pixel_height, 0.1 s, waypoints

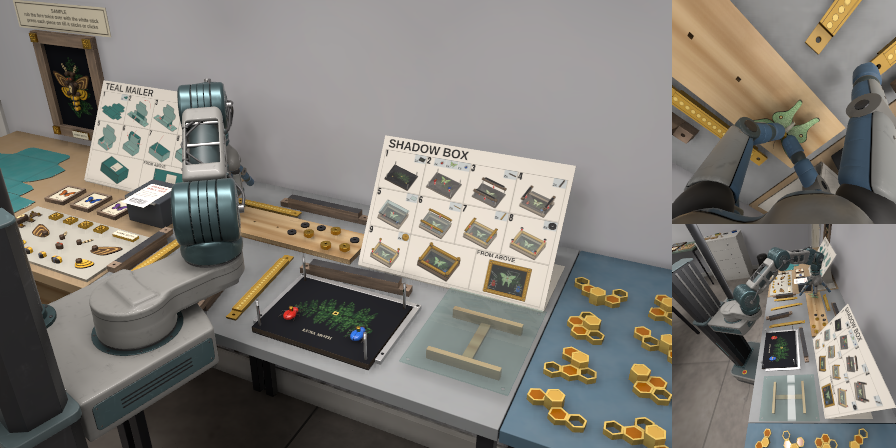R -320 798 1587, 0 100 0, -88 0 48, 4, tips 0 -12 157, 113 0 147, 0 11 157, -113 0 147. Base. Camera 846, -2 48 88, 100 4 0

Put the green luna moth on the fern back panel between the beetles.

R223193070501500500496t500505498i493500505m500492496r507500505 B500500500
